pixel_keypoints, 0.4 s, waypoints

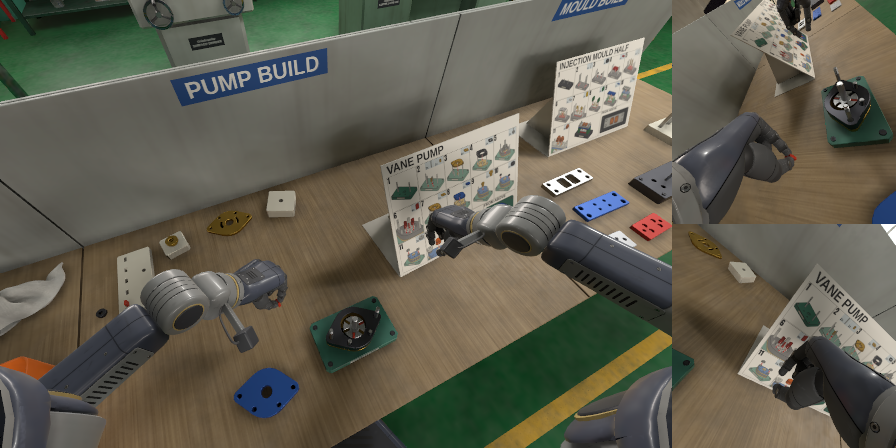R 221 48 656, 0 60 80, -39 -74 55, 5, tips 15 32 124, 16 62 126, 6 43 74, -10 41 66, -21 39 60. L -122 157 622, 7 57 82, -64 66 -40, 0, tips 15 -37 124, 17 -53 126, 6 -45 63, -10 -42 56, -22 -42 51. Base. Head 0 53. Camera 706, 0 -60 -80

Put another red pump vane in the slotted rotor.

R616479500603540498595522503t499500500i500500500m500500499r500500500l501499499 L481578472485622476491610478t501491497i502509497m500500500r500499500l501500500 B500500500
